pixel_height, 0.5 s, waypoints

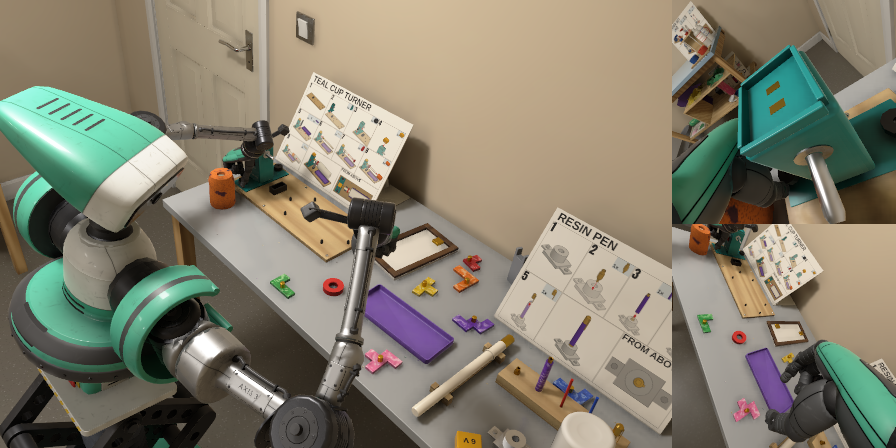R 98 760 867, 1 100 0, 21 0 98, 23, tips 15 21 124, 15 73 125, 6 43 74, -10 41 66, -21 39 60. L -216 1035 1546, 0 100 -2, 76 -2 -65, 5, tips 1 -31 124, 30 -57 125, 6 -44 69, -10 -42 62, -21 -40 56. Base. Camera 1068, 4 61 79, 100 -6 0

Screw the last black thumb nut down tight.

R362265307500500500500t500501500i500499500m500500500r500500499l500500500 L241178033500501500514t517508500i485490500m500500498r500500499l501500499 B500500500
